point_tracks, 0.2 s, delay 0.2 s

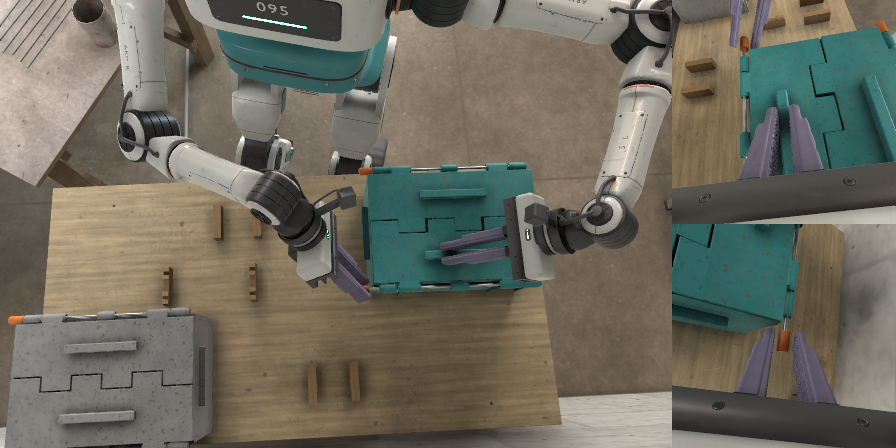R 43 110 924, 50 57 65, 3 74 -67, 23. L 196 50 918, -71 20 68, -4 -97 25, 13. Base. Camera 1074, 0 -24 -97
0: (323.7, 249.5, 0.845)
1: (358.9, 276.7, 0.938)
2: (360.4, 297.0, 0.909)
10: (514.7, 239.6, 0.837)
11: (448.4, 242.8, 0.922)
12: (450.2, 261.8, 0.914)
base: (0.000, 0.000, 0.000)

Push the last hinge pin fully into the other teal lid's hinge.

0: (300.7, 250.5, 0.846)
1: (338.2, 277.6, 0.938)
2: (339.0, 297.9, 0.909)
10: (513.2, 239.7, 0.841)
11: (447.8, 246.4, 0.924)
12: (448.8, 257.8, 0.919)
